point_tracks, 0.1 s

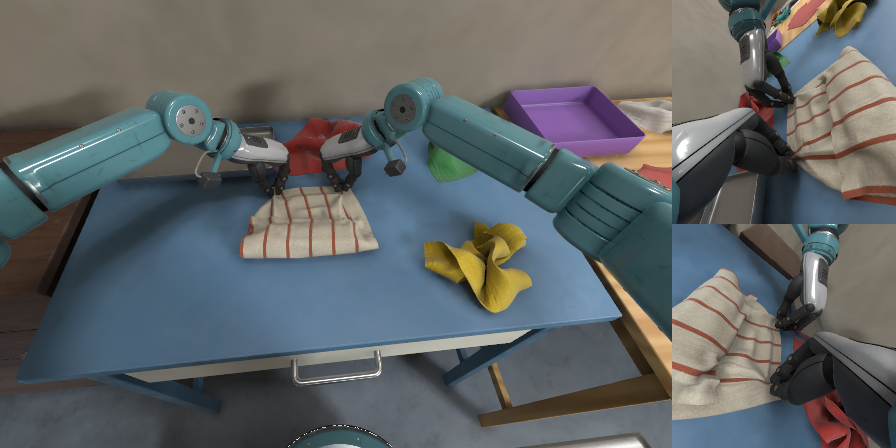R 8 -79 628, -1 58 82, -94 -28 19, 0, tips 15 37 125, 22 48 125, 4 48 125. L -119 -69 620, 1 58 82, -86 42 -29, 0, tips 14 -37 126, 19 -50 125, 4 -48 126. Base. Head -6 54. Camera 1261, 0 -58 -81
0: (340.5, 134.8, 0.530)
1: (343.6, 184.7, 0.626)
2: (334.2, 182.1, 0.630)
3: (0.015, 0.037, 0.125)
4: (0.022, 0.048, 0.125)
5: (0.004, 0.048, 0.125)
10: (262.6, 139.4, 0.522)
11: (269.8, 189.8, 0.617)
12: (279.1, 185.9, 0.623)
13: (0.014, -0.037, 0.126)
14: (0.019, -0.050, 0.125)
15: (0.004, -0.048, 0.126)
base: (0.000, 0.000, 0.000)
head: (-0.100, 0.948)

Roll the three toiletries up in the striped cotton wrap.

0: (341.2, 132.3, 0.515)
1: (343.8, 182.6, 0.613)
2: (334.1, 179.9, 0.616)
3: (0.017, 0.052, 0.119)
4: (0.020, 0.039, 0.121)
5: (0.005, 0.045, 0.123)
10: (260.0, 136.6, 0.508)
11: (267.8, 187.4, 0.605)
12: (277.5, 183.4, 0.610)
13: (0.016, -0.057, 0.119)
14: (0.019, -0.039, 0.120)
15: (0.004, -0.042, 0.122)
